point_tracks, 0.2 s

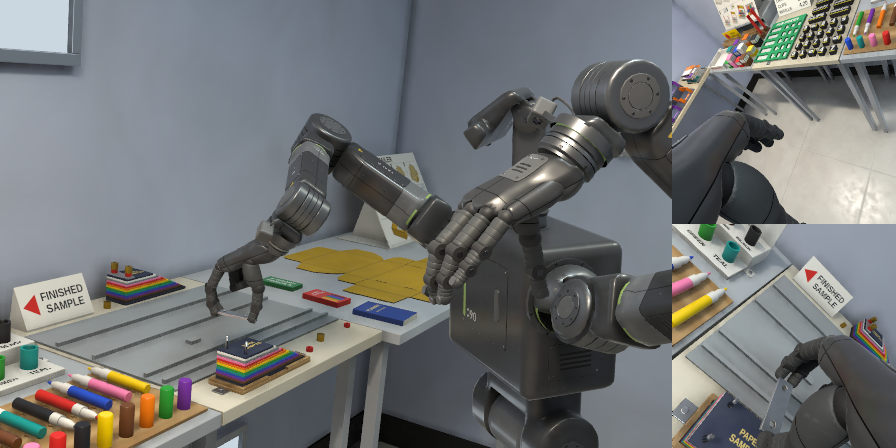R -175 150 1440, -10 98 20, -92 -16 35, 53, tips 15 12 125, 24 80 125, 6 80 126, -10 42 56, -22 42 51. L 149 62 819, -10 98 19, 95 3 32, 96, tips 15 12 123, 21 -106 124, 4 -106 125, -13 -107 122, -28 -104 102. Base. Camera 556, 10 -98 -19
0: (238.7, 242.4, 1.417)
1: (252.4, 314.5, 1.428)
2: (214.8, 306.0, 1.453)
3: (0.015, 0.012, 0.125)
4: (0.024, 0.080, 0.125)
5: (0.006, 0.080, 0.126)
6: (-0.010, 0.042, 0.056)
7: (-0.022, 0.042, 0.051)
10: (503.6, 164.6, 0.796)
11: (538.5, 286.4, 0.838)
12: (433.1, 285.6, 0.800)
13: (0.015, 0.012, 0.123)
14: (0.021, -0.106, 0.124)
15: (0.004, -0.106, 0.125)
16: (-0.013, -0.107, 0.122)
17: (-0.028, -0.104, 0.102)
base: (0.000, 0.000, 0.000)

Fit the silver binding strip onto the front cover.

0: (245.0, 255.0, 1.395)
1: (253.9, 327.6, 1.406)
2: (225.3, 319.4, 1.432)
3: (0.016, 0.026, 0.123)
4: (0.024, 0.073, 0.125)
5: (0.006, 0.074, 0.124)
7: (-0.021, 0.042, 0.051)
10: (503.5, 165.1, 0.796)
11: (538.3, 286.9, 0.838)
12: (432.9, 286.2, 0.800)
